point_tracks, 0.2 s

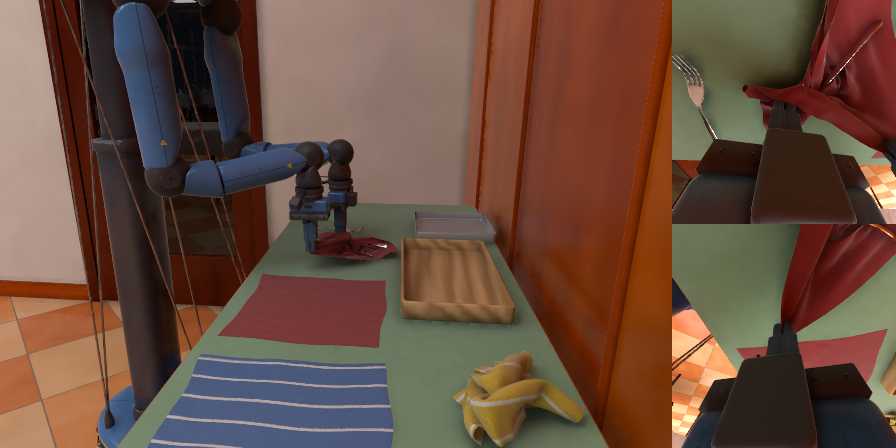R -63 54 1228, 1 96 29, 99 3 -13, 2. L 13 21 1391, 1 96 28, -27 28 -92, 3. Base. Camera 468, -1 -96 -29
0: (308.8, 198.4, 1.193)
1: (305.7, 244.5, 1.229)
2: (314.4, 244.8, 1.227)
10: (339.3, 189.1, 1.357)
11: (338.4, 231.5, 1.381)
12: (340.6, 229.1, 1.402)
base: (0.000, 0.000, 0.000)

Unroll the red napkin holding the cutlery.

0: (309.3, 201.0, 1.201)
1: (305.8, 246.8, 1.237)
2: (315.0, 247.2, 1.234)
10: (339.7, 190.2, 1.359)
11: (339.0, 232.4, 1.383)
12: (341.1, 230.0, 1.405)
